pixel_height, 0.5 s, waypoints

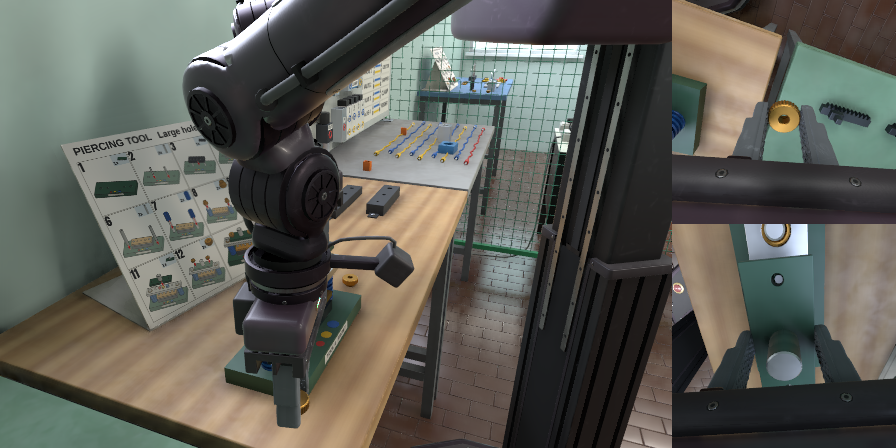R -49 288 572, 0 100 0, -93 0 36, 52. L -39 321 342, 0 100 0, -14 0 -99, 27. Base. Camera 427, 0 39 92, 100 0 0

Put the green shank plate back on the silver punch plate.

R298267120500500500490 L292398107500500500473 B500500500
